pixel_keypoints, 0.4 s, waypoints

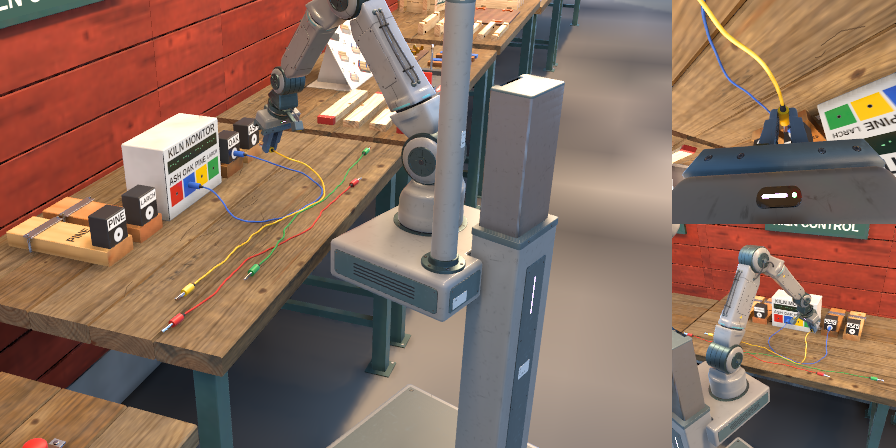R -178 -207 2128, -26 68 69, -78 28 -57, 14. Base. Camera 856, 0 -90 -43

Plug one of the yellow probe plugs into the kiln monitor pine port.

R414363473401416466397419468 B500500500
